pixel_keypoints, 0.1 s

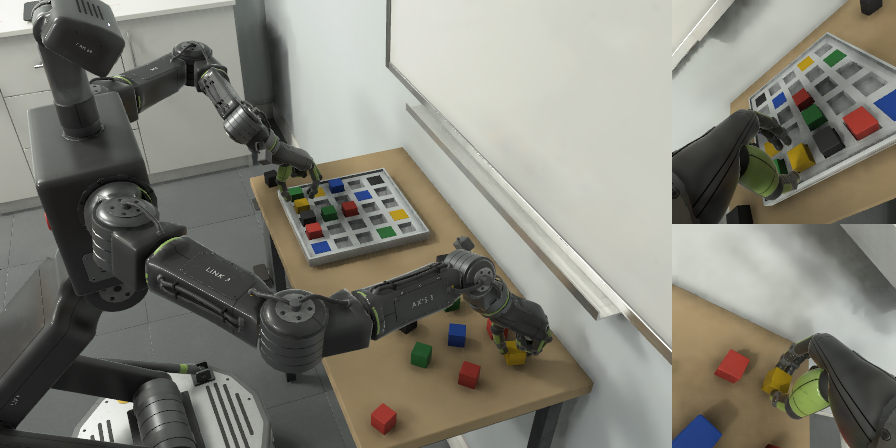R 311 214 1136, 3 79 61, 100 -7 4, 25, tips 16 28 124, 23 68 126, 6 69 125, -10 40 64, -21 39 58. L -84 -69 1500, 4 79 61, -94 23 -24, 37, tips 15 -21 124, 24 -73 125, 6 -73 125, -10 -40 60, -22 -41 54. Base. Camera 1669, -3 -79 -61

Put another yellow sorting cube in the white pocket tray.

R680579499662656499679654499t502520494i499488497m499489497r500500497l501501497 L456379503447451502473442504t500500500i500500500m500500500r500500502l501500501 B500500500
